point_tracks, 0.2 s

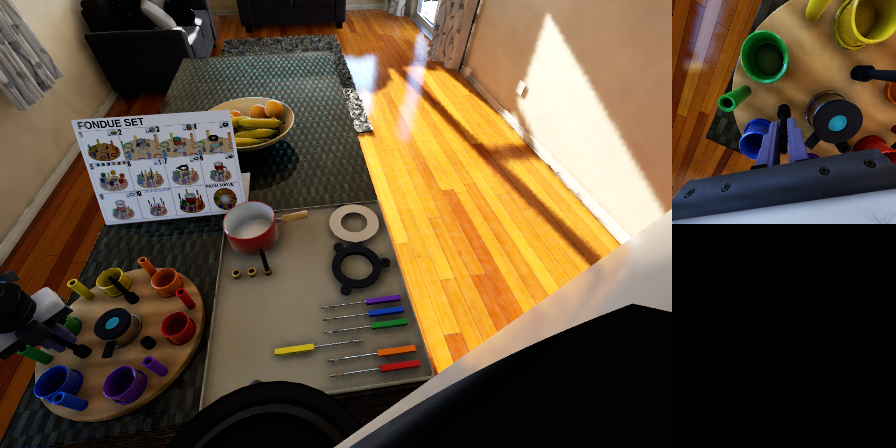R -544 235 609, 1 66 75, 61 -60 52, 11. Base. Camera 1434, 0 -65 -76
0: (14.5, 315.0, 0.518)
1: (54.3, 347.0, 0.601)
2: (71.0, 334.5, 0.617)
base: (0.000, 0.000, 0.000)

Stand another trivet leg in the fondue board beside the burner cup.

0: (14.8, 315.3, 0.519)
1: (50.5, 350.3, 0.598)
2: (75.1, 331.8, 0.621)
